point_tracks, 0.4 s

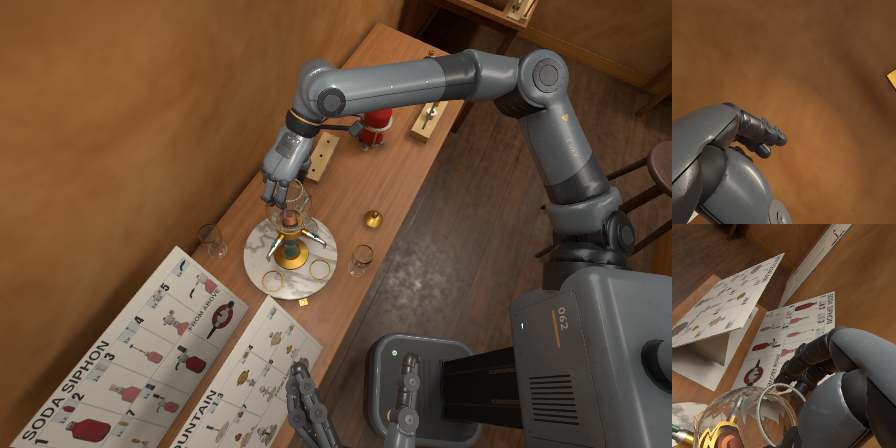R -94 -69 726, -10 43 90, -59 70 -41, 53, tips 16 12 124, 27 81 125, 6 82 125, -13 40 66. L 21 153 370, -9 -93 36, 99 -4 15, 96, tips 17 13 122, 29 -106 123, 6 -107 125, -18 -107 121. Base. Camera 1012, 10 -43 -90
0: (287.9, 153.5, 0.619)
1: (300.2, 177.7, 0.741)
2: (277.5, 201.3, 0.712)
3: (0.016, 0.012, 0.124)
4: (0.027, 0.081, 0.125)
5: (0.006, 0.082, 0.125)
6: (-0.013, 0.040, 0.066)
10: (370.2, 511.0, 0.327)
11: (408.6, 364.6, 0.379)
12: (299.4, 376.1, 0.361)
13: (0.017, 0.013, 0.122)
14: (0.029, -0.106, 0.123)
15: (0.006, -0.107, 0.125)
16: (-0.018, -0.107, 0.121)
base: (0.000, 0.000, 0.000)

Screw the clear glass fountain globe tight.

0: (287.9, 153.0, 0.619)
1: (301.5, 185.0, 0.733)
2: (276.4, 192.3, 0.720)
3: (0.021, 0.057, 0.110)
4: (0.025, 0.058, 0.120)
5: (0.006, 0.058, 0.118)
6: (-0.013, 0.040, 0.063)
10: (371.4, 509.9, 0.327)
11: (409.5, 363.7, 0.379)
12: (300.4, 375.2, 0.362)
base: (0.000, 0.000, 0.001)
